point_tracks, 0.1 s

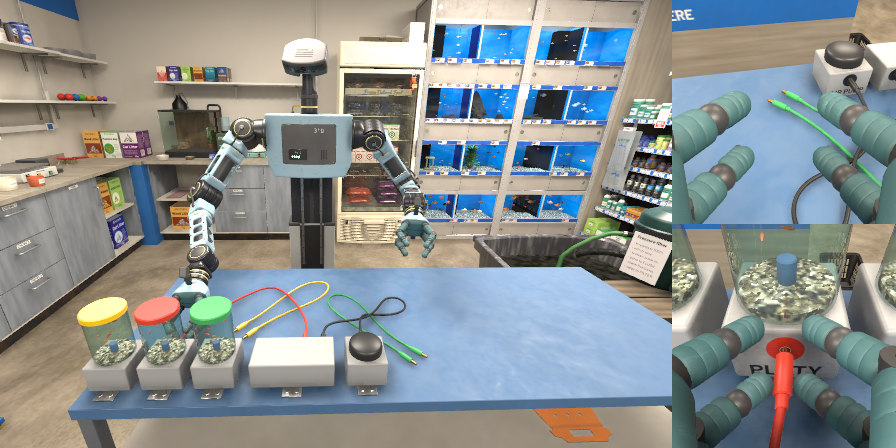R -359 249 720, 7 67 -74, -100 2 -8, 20, tips 19 -18 131, 19 18 131, -19 13 128, -19 -15 128. L 222 68 873, -16 63 -76, -99 -7 15, 36, tips 19 26 131, 19 -26 131, -19 -26 131, -19 26 131. Base. Camera 1411, 1 -94 -35
0: (193.0, 288.2, 0.809)
1: (188.3, 330.7, 0.722)
2: (170.4, 331.6, 0.719)
3: (0.019, -0.018, 0.131)
4: (0.019, 0.018, 0.131)
5: (-0.019, 0.013, 0.128)
6: (-0.019, -0.015, 0.128)
10: (413.4, 220.4, 0.964)
11: (404.4, 246.4, 0.878)
12: (424.9, 248.1, 0.869)
13: (0.019, 0.026, 0.131)
14: (0.019, -0.026, 0.131)
15: (-0.019, -0.026, 0.131)
16: (-0.019, 0.026, 0.131)
base: (0.000, 0.000, 0.000)

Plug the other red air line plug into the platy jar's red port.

0: (197.1, 286.7, 0.823)
1: (191.2, 327.6, 0.733)
2: (173.0, 328.0, 0.731)
3: (0.019, -0.019, 0.131)
10: (413.2, 220.1, 0.965)
11: (404.3, 246.2, 0.878)
12: (424.7, 247.8, 0.870)
15: (-0.019, -0.027, 0.131)
